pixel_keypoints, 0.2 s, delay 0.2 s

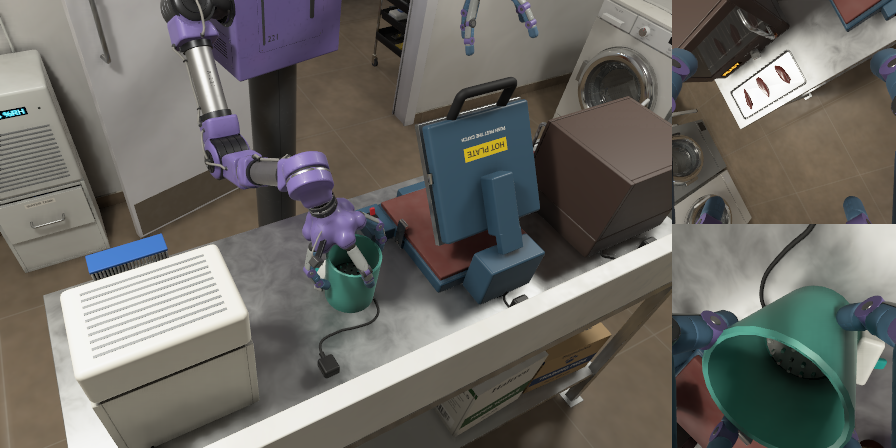R 38 88 1155, 34 67 66, -46 -50 74, 114, tips 0 -68 178, 75 0 179, 0 66 179, -67 1 179. L 429 -510 1376, 31 80 51, -76 53 -38, 195, tips 0 110 179, 110 0 179, 0 -110 179, -110 0 179. Camera 1881, 6 -69 -72

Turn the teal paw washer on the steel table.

R505498504532579501513532497t500511499i481500498m499481496r519499496 L652146500
